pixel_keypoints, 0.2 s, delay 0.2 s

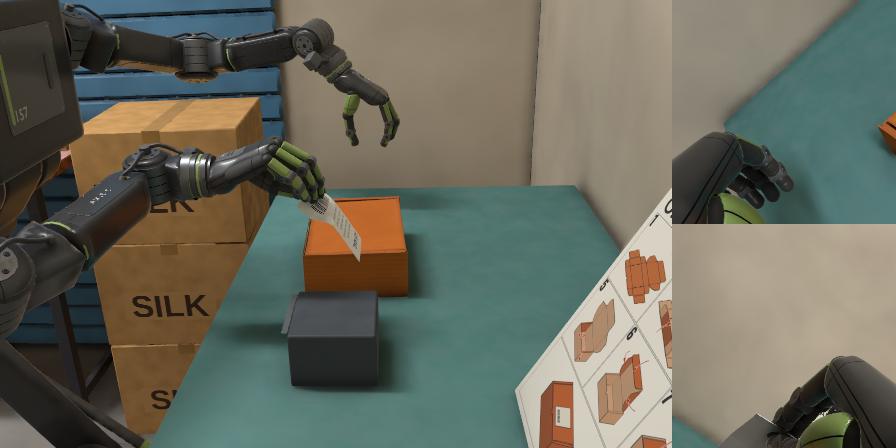R -31 -43 944, 83 54 16, 56 -75 -34, 0, tips 15 44 124, 20 53 126, 4 54 124, -12 49 120, -28 50 109. L 67 -168 1366, 6 93 37, -98 -2 19, 43, tips 15 -18 124, 21 -76 126, 4 -76 125, -12 -77 122, -27 -78 109. Base. Camera 1297, -5 -93 -38

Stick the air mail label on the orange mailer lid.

R421361596486429593492414593t503527486i500481491m500492496r500500500l500500500 L530281500518371500546371500t500500500i500500500m500500500r500500500l500500500 B500500500
